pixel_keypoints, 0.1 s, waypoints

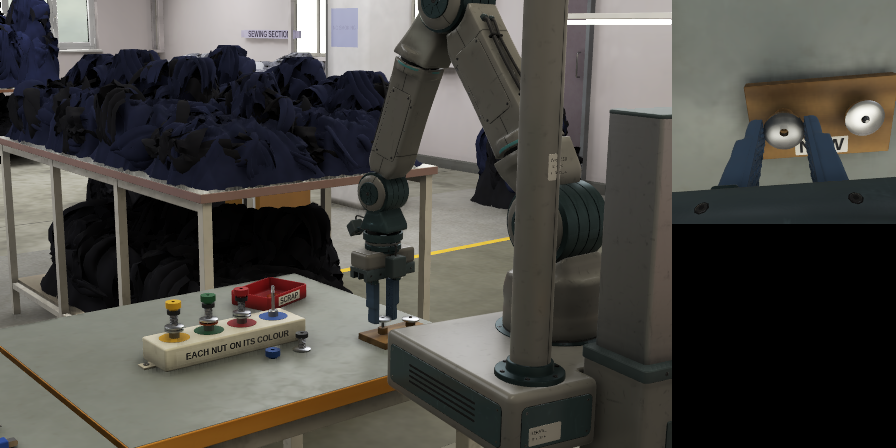R 83 161 1693, 1 98 21, 79 -13 60, 30. Base. Camera 1373, 0 -98 -21

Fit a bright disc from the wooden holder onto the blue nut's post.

R542501495536601501545598490
